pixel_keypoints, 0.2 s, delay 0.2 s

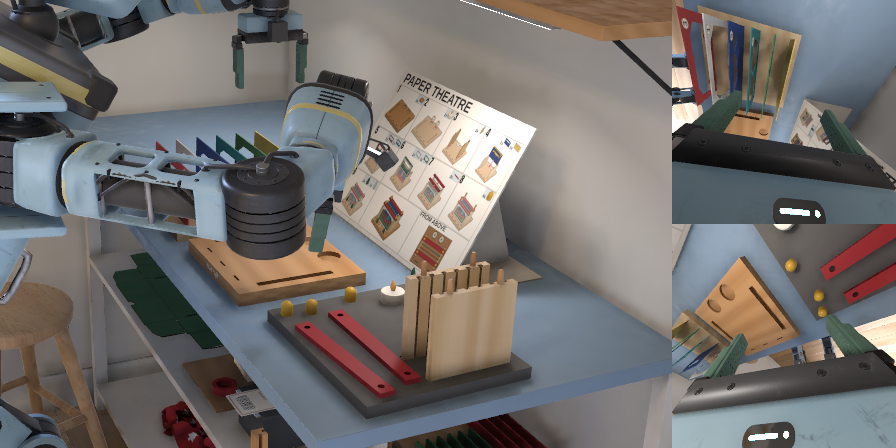R -30 -7 1673, -17 80 58, 4 59 -81, 110. L -122 -269 2077, -2 93 36, 90 -14 42, 110. Base. Camera 1535, 3 -93 -36

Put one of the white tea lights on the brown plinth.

R495398507486483499494539492 L434186500465278500401287500 B500500500
